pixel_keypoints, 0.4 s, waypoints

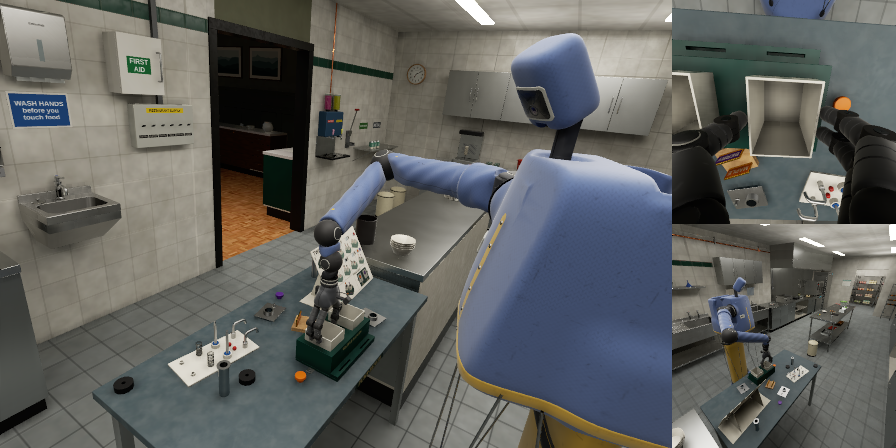R -39 370 1301, -9 94 33, -53 23 -81, 94, tips 0 -61 177, 15 56 178, -15 56 178. Base. Camera 921, 8 -94 -34

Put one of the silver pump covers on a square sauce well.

R491610500498642504478667496t500496500i500508500m500508500 B500500500
